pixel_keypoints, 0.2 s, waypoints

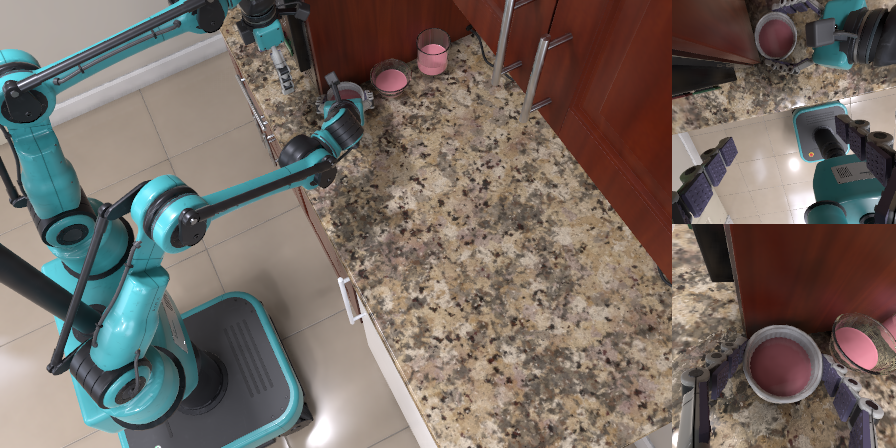R 22 -293 1514, 4 -42 91, 99 -8 -8, 88. L -123 -319 1346, 10 43 90, 43 80 -43, 116. Camera 2202, -10 -42 -90

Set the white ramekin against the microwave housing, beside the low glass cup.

R507330502489314502529308502 L428209500453304500428236500
